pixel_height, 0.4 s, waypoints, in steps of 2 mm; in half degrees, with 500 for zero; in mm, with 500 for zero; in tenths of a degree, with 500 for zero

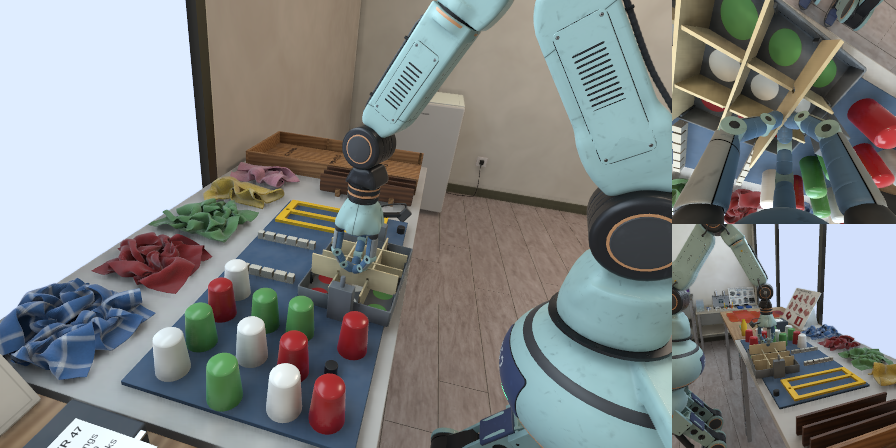R 73 444 656, 0 100 -1, -33 -1 -95, 0, tips 0 -9 145, 4 4 145, -6 4 144. Base. Camera 1331, 4 47 88, 100 -8 0

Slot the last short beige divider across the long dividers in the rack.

R353268439500500500537t500527480i468480466m532481468 B500500500
